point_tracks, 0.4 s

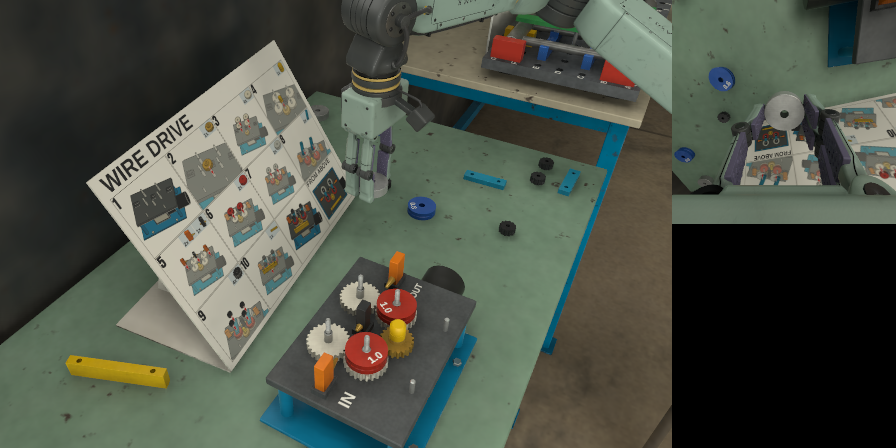R 53 -69 864, 1 76 65, -62 51 -59, 47. Base. Camera 1467, 0 -76 -65
0: (374.0, 103.6, 0.786)
1: (384.0, 166.0, 0.884)
2: (357.3, 187.2, 0.844)
base: (0.000, 0.000, 0.000)

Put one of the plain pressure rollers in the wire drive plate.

0: (368.1, 131.1, 0.687)
1: (378.6, 200.6, 0.781)
2: (351.3, 221.9, 0.748)
